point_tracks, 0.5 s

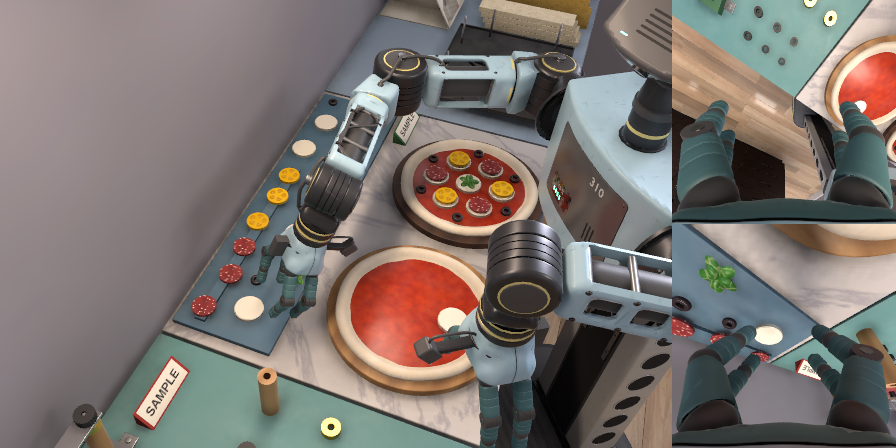R -93 112 1107, -40 72 57, 34 70 -63, 57, tips 18 -36 131, 19 37 131, -19 36 131, -19 -36 131. L 166 190 778, -2 68 74, -22 -72 66, 112, tips 19 66 131, 19 -66 131, -19 -66 131, -19 66 131. Base. Camera 964, 2 -68 -73
0: (305.9, 240.0, 1.038)
1: (271.2, 274.4, 1.131)
2: (284.7, 310.4, 1.082)
3: (0.018, -0.036, 0.131)
4: (0.019, 0.037, 0.131)
5: (-0.019, 0.036, 0.131)
6: (-0.019, -0.036, 0.131)
10: (501.3, 330.5, 0.690)
11: (461.1, 341.5, 0.822)
12: (502.7, 443.6, 0.735)
13: (0.019, 0.066, 0.131)
14: (0.019, -0.066, 0.131)
15: (-0.019, -0.066, 0.131)
16: (-0.019, 0.066, 0.131)
base: (0.000, 0.000, 0.000)

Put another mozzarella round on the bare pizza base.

0: (263.9, 247.9, 1.064)
1: (231.7, 282.8, 1.153)
2: (246.0, 317.5, 1.105)
3: (0.018, -0.037, 0.131)
10: (501.2, 330.5, 0.690)
11: (461.0, 341.6, 0.822)
12: (502.7, 443.7, 0.735)
